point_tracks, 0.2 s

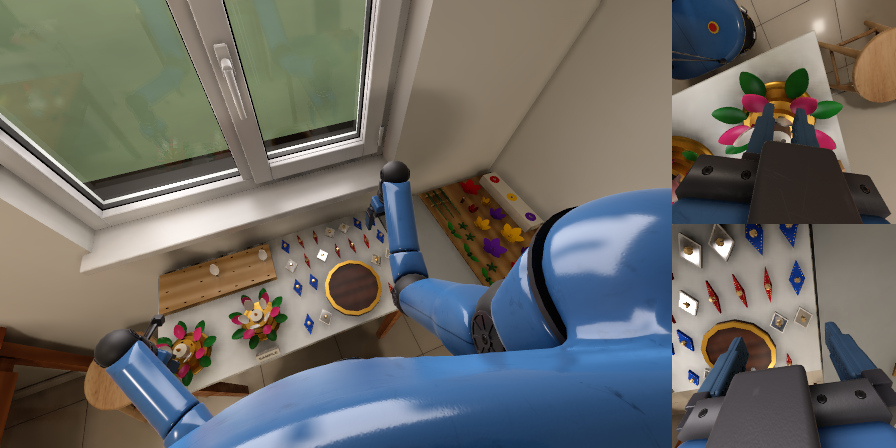R 160 -10 898, 0 56 83, 94 -27 18, 94. L -472 402 741, -1 61 79, -98 -18 12, 24. Base. Camera 1705, 0 -56 -83
0: (387.5, 197.8, 0.798)
1: (366.3, 224.6, 0.887)
2: (396.7, 215.6, 0.908)
10: (144.0, 356.5, 0.646)
11: (161.0, 363.1, 0.744)
12: (175.1, 366.9, 0.739)
base: (0.000, 0.000, 0.000)

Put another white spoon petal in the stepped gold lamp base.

0: (387.5, 197.8, 0.798)
1: (366.3, 224.6, 0.888)
2: (396.7, 215.6, 0.908)
10: (144.5, 356.4, 0.646)
11: (159.3, 362.5, 0.745)
12: (177.6, 367.4, 0.738)
